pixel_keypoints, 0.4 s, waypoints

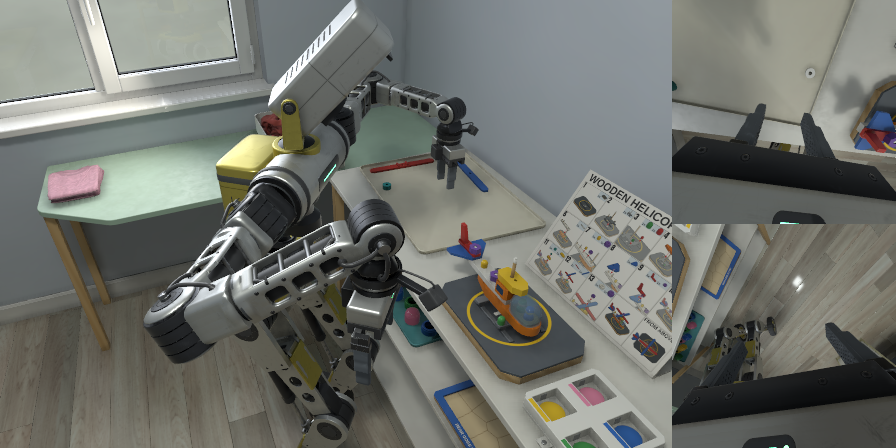R 59 179 758, 4 82 57, -34 55 -77, 110. L 315 -126 1470, 5 83 56, 28 53 -80, 50. Base. Camera 917, -4 -82 -57

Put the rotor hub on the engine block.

L581368593584427591575413588 B500500500
